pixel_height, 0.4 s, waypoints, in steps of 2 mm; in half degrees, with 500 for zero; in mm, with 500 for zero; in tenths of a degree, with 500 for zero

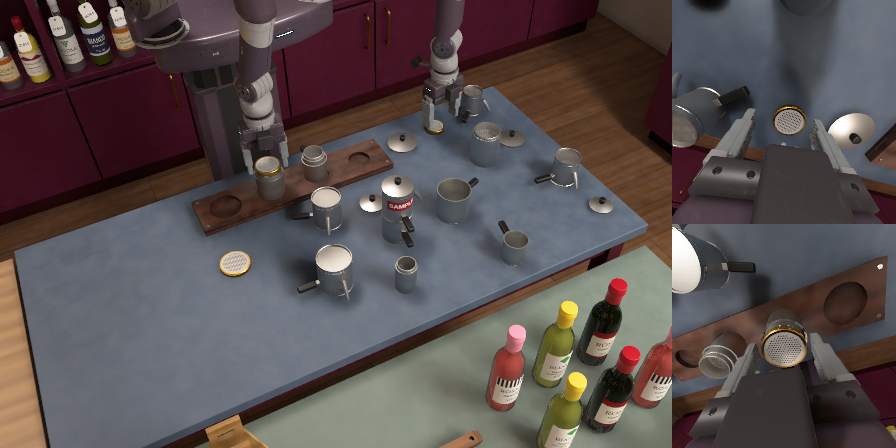R -216 1045 1192, 0 100 0, -96 0 -27, 73. L 220 1111 1426, 0 100 0, -81 0 -58, 78. Base. Camera 1972, -4 73 69, 100 5 0

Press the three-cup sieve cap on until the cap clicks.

R266159469500500500500 L440116431
